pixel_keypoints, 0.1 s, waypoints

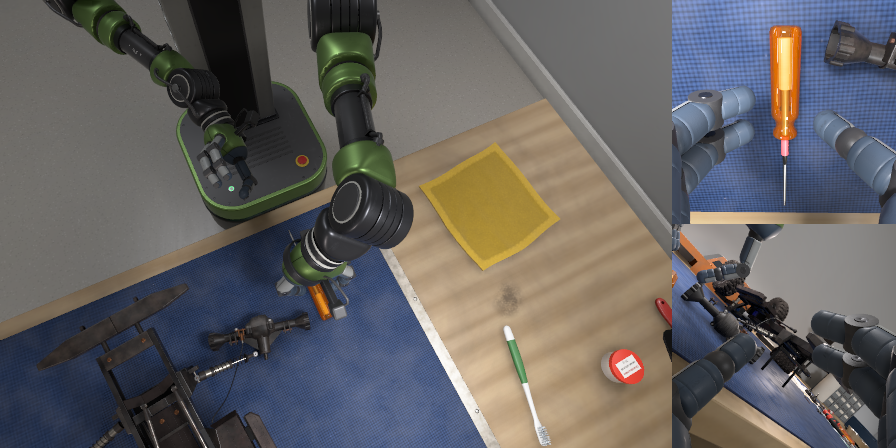R -177 -68 718, 26 73 -63, -54 -43 -72, 34, tips 0 -26 146, 12 25 146, -12 25 146. L -32 97 676, -2 40 92, -94 31 -16, 36, tips 0 27 145, 12 -26 147, -12 -26 147. Camera 722, 6 -36 -93

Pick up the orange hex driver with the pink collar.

R390375499408450502384425497t500500499i500500500m500500500 L481567555464604547494583550t500500500i500500499m500500499
